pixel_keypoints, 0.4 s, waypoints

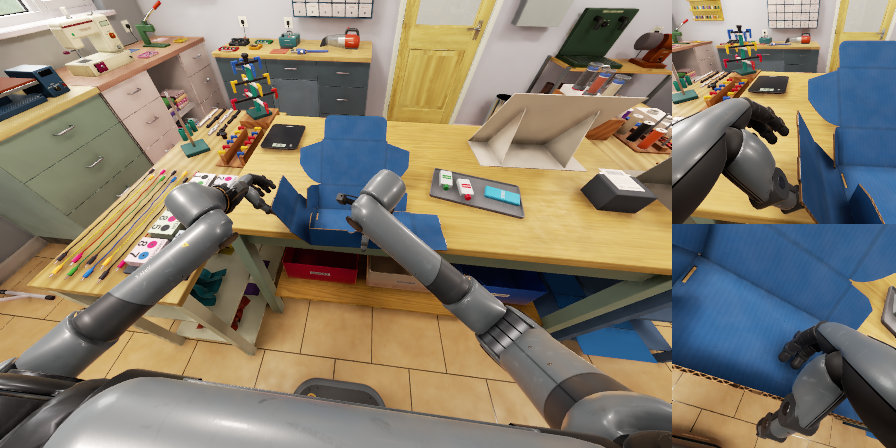R 92 40 660, -11 84 53, 29 -48 82, 73, tips 17 -1 123, 27 87 124, 6 89 124, -16 85 121. L -181 -70 625, 55 30 78, 29 80 -52, 71, tips 17 -4 124, 28 -91 125, 6 -91 124, -17 -91 121. Base. Head 7 50. Camera 562, 0 -64 -77

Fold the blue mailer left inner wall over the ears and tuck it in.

R537473533527538528532517517t500503500i500503501m500500500r500500500 L396430510438480504433442511t501501500i500500500m500500500r500500500 B500500500
